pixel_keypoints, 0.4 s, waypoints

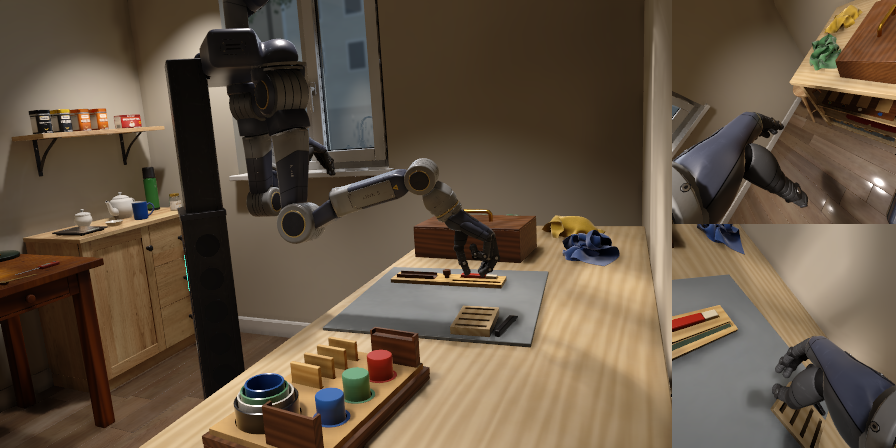R 302 98 1217, 3 98 19, 99 -2 -10, 16, tips 15 32 125, 24 62 126, 6 62 125, -10 40 66, -21 39 59. L -62 -171 1908, 8 98 18, -84 17 -52, 96, tips 15 12 123, 21 -106 124, 4 -106 125, -13 -107 122, -28 -104 102. Base. Camera 432, -9 -98 -18

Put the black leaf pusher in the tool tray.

R669509418659593427674596418t500500500i500500500m500500500r500500500l500500499 L478371500 B500500500
